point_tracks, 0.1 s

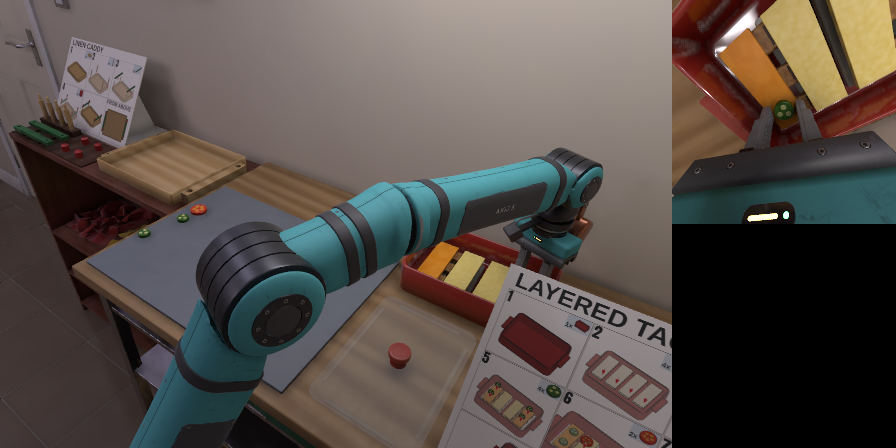R 379 107 862, -4 82 57, -58 -48 66, 33. Camera 620, 3 -82 -57
0: (547.1, 227.6, 0.793)
1: (540.0, 285.3, 0.844)
2: (516.7, 270.1, 0.879)

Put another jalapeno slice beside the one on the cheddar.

0: (549.2, 217.3, 0.782)
1: (542.0, 276.4, 0.833)
2: (518.2, 261.3, 0.867)
